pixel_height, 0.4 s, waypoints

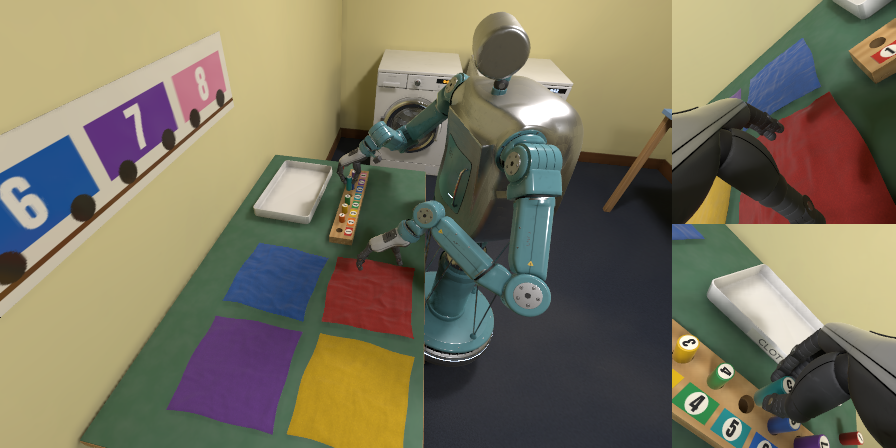R 53 720 1074, 0 100 0, -98 0 20, 15, tips 15 29 125, 21 59 126, 4 60 126. L 135 735 664, 0 100 0, 100 0 6, 96, tips 15 12 123, 21 -106 124, 4 -106 125. Base. Camera 818, 0 66 75, 100 -1 0

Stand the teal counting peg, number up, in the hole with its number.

R349183083500500500485t500507498i500497499m500498499 L379262083 B500500500
